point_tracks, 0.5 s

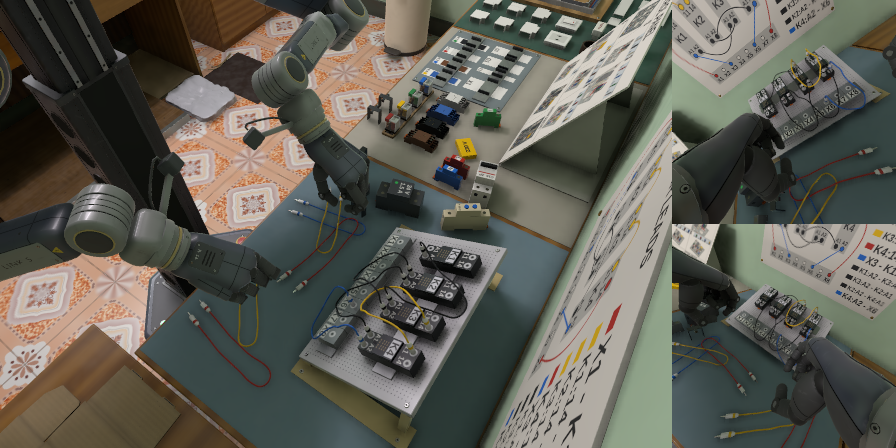R -128 74 704, 21 32 92, 93 23 -29, 10, tips 17 29 106, 18 65 108, 6 43 74, -10 40 66, -21 39 60. L 11 -27 791, 8 70 71, -80 -38 47, 6, tips 18 -32 106, 18 -62 108, 6 -43 74, -10 -40 66, -22 -39 60. Base. Camera 734, -5 -59 -80
0: (218.3, 250.3, 0.594)
1: (244.6, 268.3, 0.709)
2: (261.4, 273.3, 0.700)
3: (0.017, 0.029, 0.106)
4: (0.018, 0.065, 0.108)
5: (0.006, 0.043, 0.074)
6: (-0.010, 0.040, 0.066)
7: (-0.021, 0.039, 0.060)
10: (336.0, 152.0, 0.706)
11: (335.4, 205.0, 0.797)
12: (347.5, 210.5, 0.785)
13: (0.018, -0.032, 0.106)
14: (0.018, -0.062, 0.108)
15: (0.006, -0.043, 0.074)
16: (-0.010, -0.040, 0.066)
17: (-0.022, -0.039, 0.060)
base: (0.000, 0.000, 0.000)

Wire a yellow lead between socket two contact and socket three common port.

0: (215.0, 247.4, 0.596)
1: (239.1, 262.6, 0.713)
2: (256.1, 267.9, 0.706)
10: (327.1, 176.1, 0.736)
11: (325.3, 217.7, 0.837)
12: (337.6, 223.2, 0.828)
13: (0.018, -0.031, 0.106)
14: (0.018, -0.063, 0.108)
16: (-0.010, -0.040, 0.067)
17: (-0.021, -0.039, 0.060)
